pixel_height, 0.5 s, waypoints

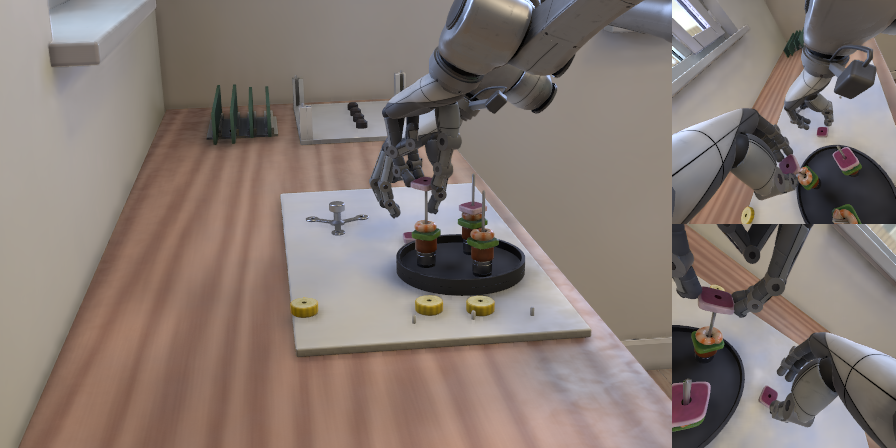R 98 408 1267, 0 100 0, -100 0 -2, 38, tips 14 24 134, 25 78 136, 7 78 135, -11 43 71. L 103 329 1144, 0 100 0, 67 0 -74, 25, tips 15 -28 134, 26 -69 135, 7 -69 135, -11 -47 61. Base. Camera 473, -1 32 95, 100 3 0

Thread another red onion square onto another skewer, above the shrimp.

R413220042500502500501t500500500i500500500m499500500r500501499 L423174145500500500502t500501500i500499500m500499500r500500500 B500500500
